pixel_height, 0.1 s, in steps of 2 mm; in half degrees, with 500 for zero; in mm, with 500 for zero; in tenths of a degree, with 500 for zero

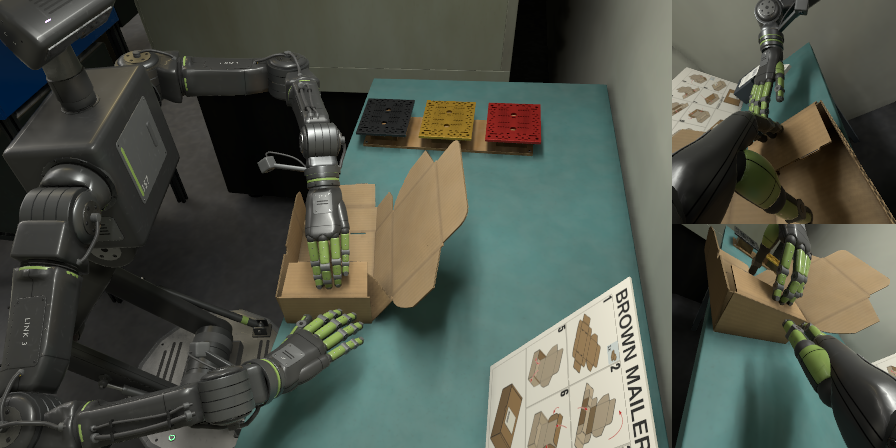R -130 808 491, 18 96 22, 63 -28 72, 29, tips 56 104 75, 27 143 96, 5 152 103, -18 145 97, -40 123 85. L -109 757 682, 0 99 -17, 0 17 99, 96, tips 15 12 123, 21 -106 124, 5 -106 126, -13 -107 122, -28 -103 103. Base. Camera 1690, -8 69 72, 99 11 0

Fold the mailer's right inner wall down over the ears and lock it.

R343371431508500493501t500500500i500501499m500501499r499501499l500500500 L323262463503500501500t500500500i500500500m500506501r500500500l500498500 B500500500
